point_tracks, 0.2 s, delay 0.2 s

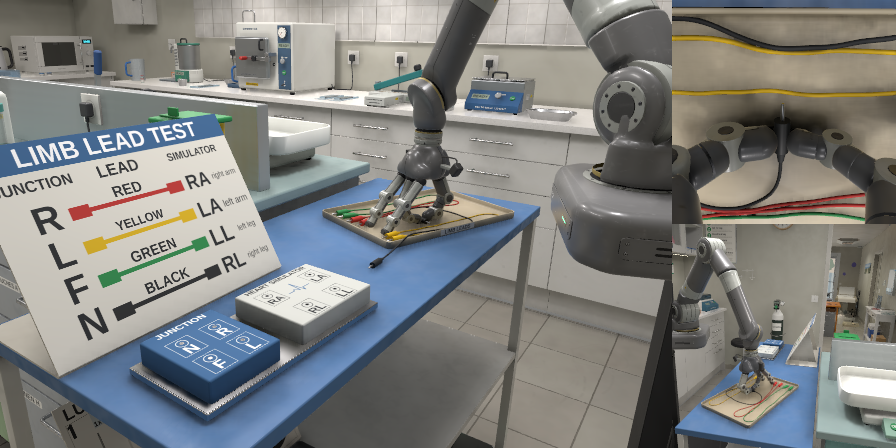R 191 -6 1249, -3 95 32, -86 14 -50, 6, tips 0 -17 157, 30 117 164, 0 12 159, -30 116 164. Base. Camera 409, 1 -94 -33
0: (424.4, 168.0, 1.211)
1: (424.4, 219.6, 1.255)
2: (415.4, 221.1, 1.242)
3: (0.000, -0.017, 0.157)
4: (0.030, 0.117, 0.164)
5: (0.000, 0.012, 0.159)
6: (-0.030, 0.116, 0.164)
base: (0.000, 0.000, 0.000)

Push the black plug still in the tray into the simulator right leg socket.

0: (425.2, 155.8, 1.199)
1: (424.8, 208.4, 1.243)
2: (417.8, 209.6, 1.233)
3: (0.000, -0.014, 0.156)
4: (0.030, 0.108, 0.171)
5: (0.000, 0.006, 0.156)
6: (-0.030, 0.103, 0.172)
